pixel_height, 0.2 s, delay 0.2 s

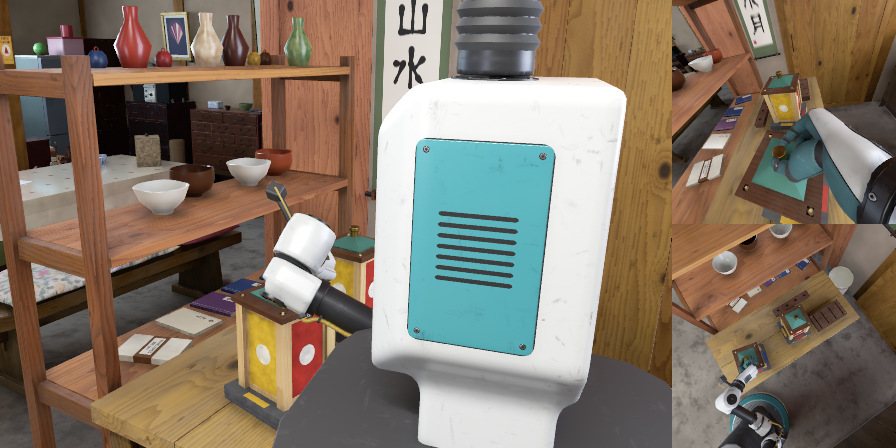R -82 383 1017, -54 66 52, 69 0 72, 10, tips 15 28 125, 16 60 126, 6 45 63, -10 42 56, -22 42 51. Base. Camera 640, 0 27 96, 100 -1 0

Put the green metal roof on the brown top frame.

R287274252500500500490t502519495i503482494m500500500r500500500l501499501 B500500500
